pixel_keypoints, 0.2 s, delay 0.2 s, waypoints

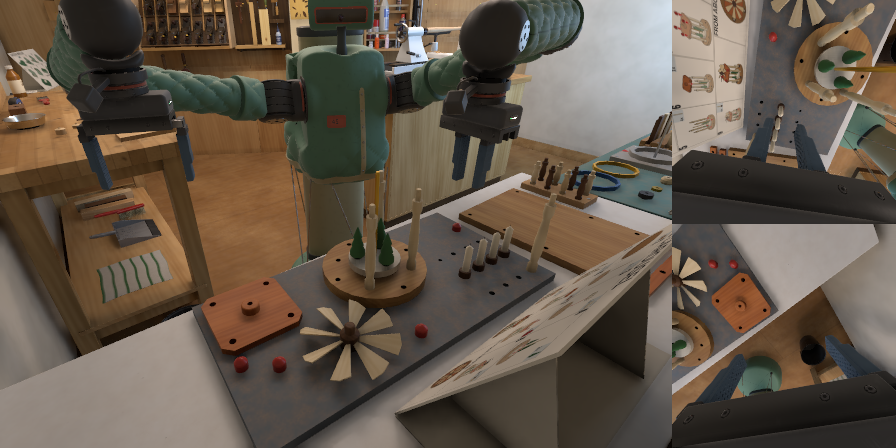R -288 -74 567, 2 86 50, -98 12 -18, 110. L 220 -79 612, 2 87 50, -55 -41 73, 31. Camera 1287, -2 -87 -50

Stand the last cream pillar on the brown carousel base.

R289307500 L717311542684412537711426540
